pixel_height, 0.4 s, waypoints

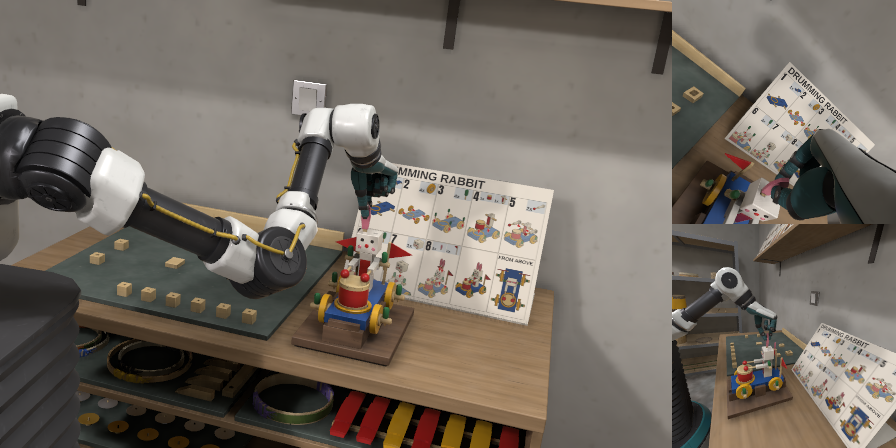R 101 449 1438, 10 99 5, 35 -8 93, 0, tips 15 38 124, 16 54 126, 7 45 63, -10 43 56, -22 42 51. Base. Camera 690, 3 32 95, 100 -9 0

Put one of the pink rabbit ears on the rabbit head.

R366211237505501502501t501510497i501490497m500500500r500500500l500500500 B500500500
